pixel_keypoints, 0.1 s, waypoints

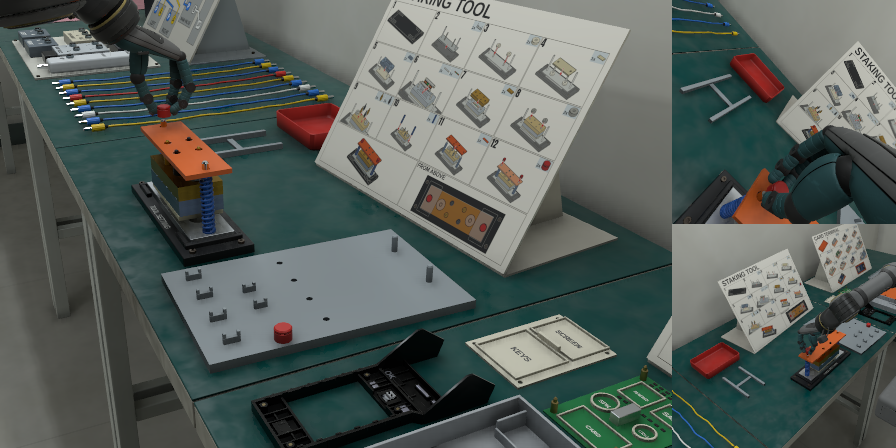R -231 -158 1053, -1 91 42, 89 -18 41, 10, tips 13 27 104, 18 48 105, 3 52 105. Base. Camera 434, 1 -91 -42

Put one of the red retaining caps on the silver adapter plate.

R318195506318332507333329503t500505499i500498499m501496498 B499499500
